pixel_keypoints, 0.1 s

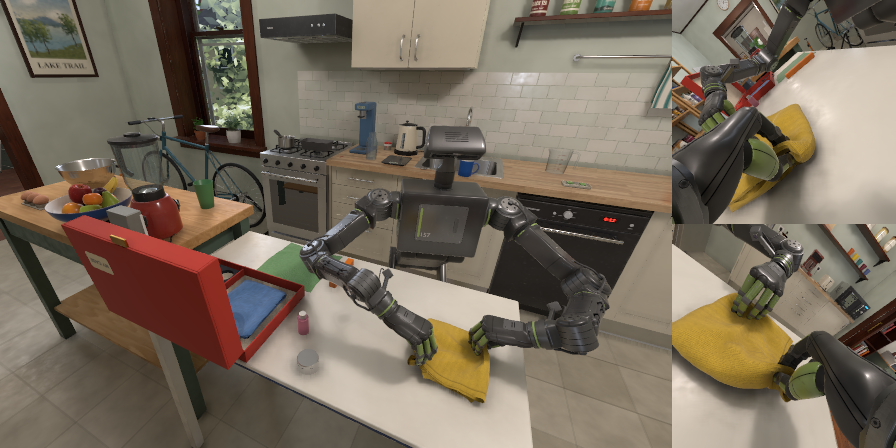R 210 318 744, 24 92 30, 84 -4 -54, 1, tips 19 42 123, 21 60 126, 6 56 126, -13 49 122, -28 52 110. L 379 319 802, -34 74 58, 81 54 -22, 3, tips 15 -35 124, 21 -52 126, 6 -52 126, -13 -45 120, -28 -49 109. Base. Camera 1469, 1 -89 -45

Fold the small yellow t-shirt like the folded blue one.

R573633506578691504583693510t503538477i499473488m499485492r500500500l500500500 L670639500643680501637675499t506458476i496528484m498514492r501503498l500499500 B500500500
